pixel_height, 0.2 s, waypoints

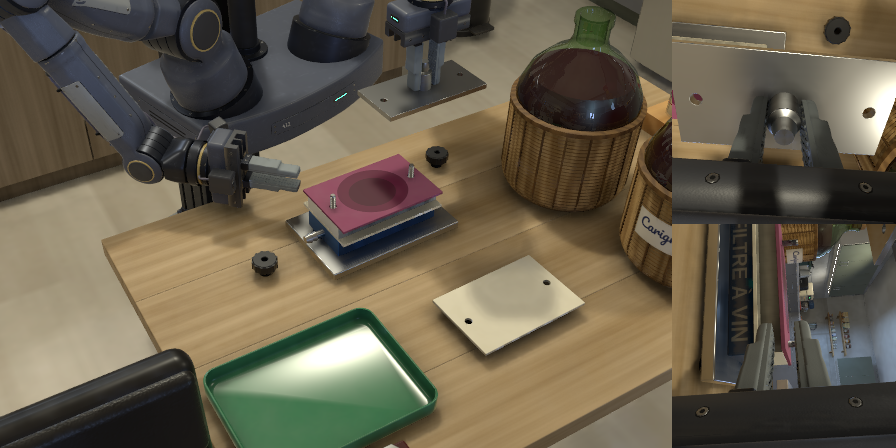R -68 761 1000, 97 2 -24, 2 -100 -1, 15. L 124 627 1062, 0 100 0, 85 0 53, 24. Camera 835, 0 65 76, 100 0 0

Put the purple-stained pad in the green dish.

R290178073500500500500 L423075210500500500476
